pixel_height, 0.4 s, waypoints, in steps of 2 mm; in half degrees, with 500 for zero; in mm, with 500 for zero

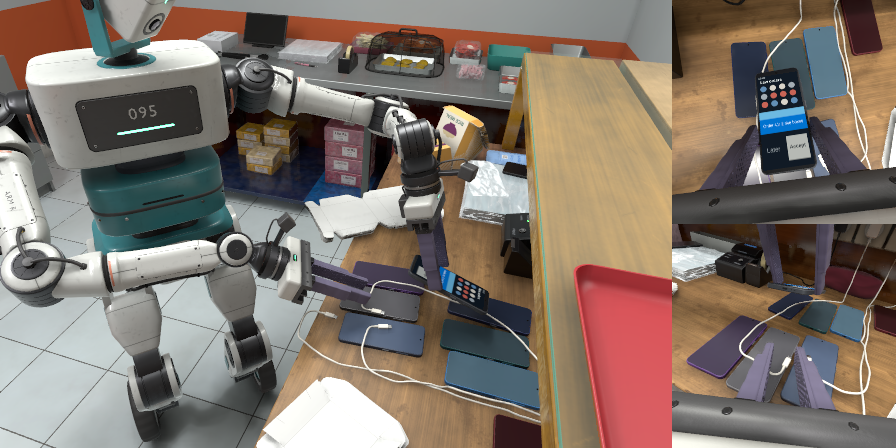R 57 618 650, 90 44 7, 8 0 -100, 30. L 202 570 651, 25 94 -23, -35 -13 -93, 73. Camera 1452, 1 58 82, 100 -1 0

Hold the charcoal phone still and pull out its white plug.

R336274436500500500541 L454257432500511471490
